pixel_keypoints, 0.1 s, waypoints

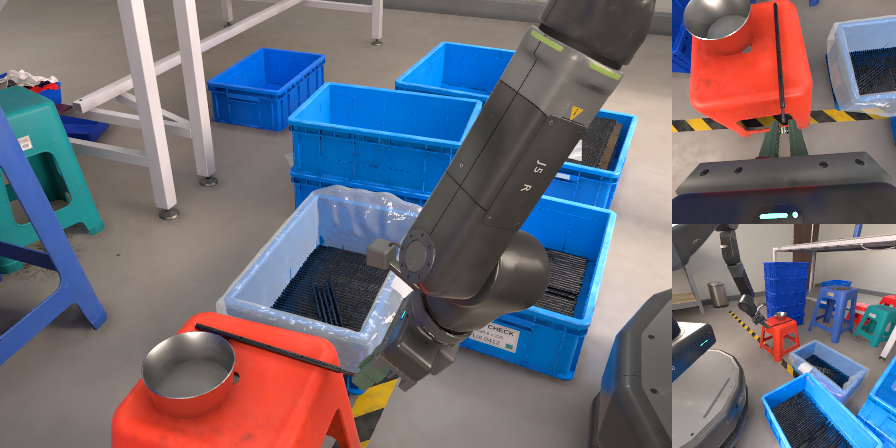R 37 173 713, -50 59 63, 39 -50 77, 13. Camera 815, 0 -84 -54

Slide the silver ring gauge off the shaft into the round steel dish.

R594647498530730505535712492
